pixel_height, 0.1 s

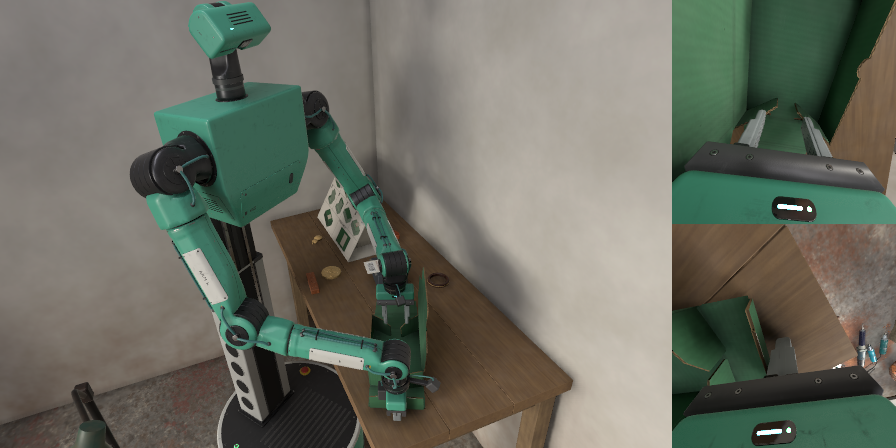R 68 1001 728, 1 100 2, -12 2 -99, 0. L 103 946 1027, 1 100 -2, -99 1 11, 54. Base. Camera 1016, -5 50 87, 100 9 0

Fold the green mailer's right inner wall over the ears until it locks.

R397413011498500500500 L394320058501501501502 B500500500
